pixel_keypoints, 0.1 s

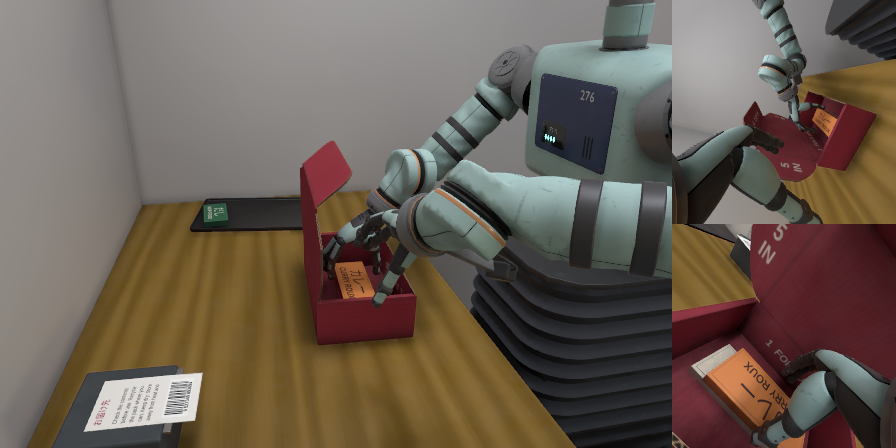R 31 84 853, 0 91 42, -99 6 -13, 68, tips 12 -2 105, 18 80 105, 3 79 105. L 44 56 595, -46 71 53, 10 63 -77, 81, tips 13 11 103, 18 -89 104, 3 -90 105. Base. Camera 481, 0 -91 -40

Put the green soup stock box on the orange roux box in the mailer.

R518437491541528498489533496t500500500i500501500m500500500 L588459499t500500500i500500500m500500500 B500500500
